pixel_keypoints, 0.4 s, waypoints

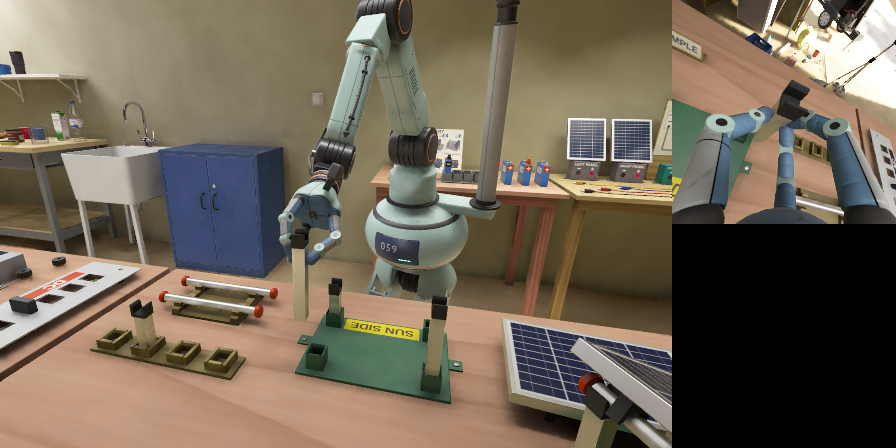R -61 49 562, -23 72 -65, -97 -9 24, 13, tips 0 -23 147, 9 7 143, -6 7 143. Base. Camera 416, 1 -95 -32

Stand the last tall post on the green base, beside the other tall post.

R494502492482586494470584488t500526486i498483494m499483496 B501500500
